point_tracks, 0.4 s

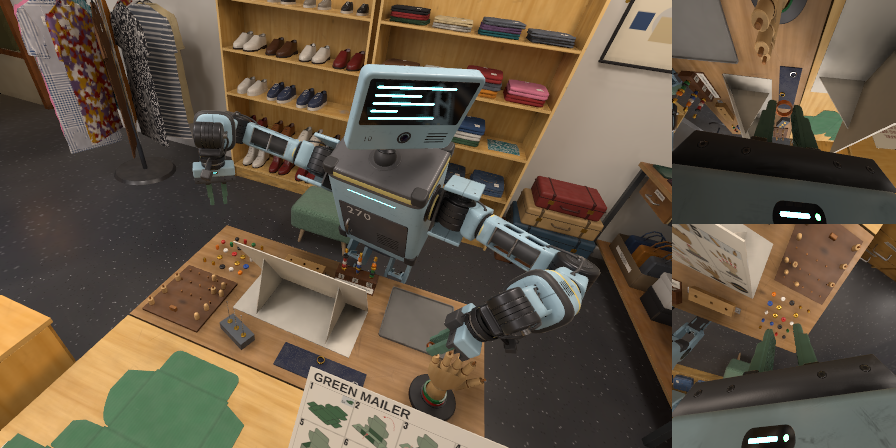R -361 -75 1006, -10 79 60, -94 12 -31, 26. L 227 279 753, -51 56 65, -47 46 -76, 22. Base. Camera 1703, 10 -79 -60
0: (212.6, 163.6, 0.934)
1: (225.4, 198.1, 1.013)
2: (209.6, 199.5, 0.999)
10: (474.8, 326.1, 0.675)
11: (431.3, 351.3, 0.737)
12: (435.7, 337.7, 0.769)
base: (0.000, 0.000, 0.000)

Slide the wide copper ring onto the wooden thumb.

0: (212.5, 163.7, 0.934)
1: (225.4, 198.1, 1.013)
2: (209.5, 199.5, 0.999)
10: (529.0, 344.1, 0.667)
11: (477.7, 361.1, 0.737)
12: (478.5, 354.0, 0.752)
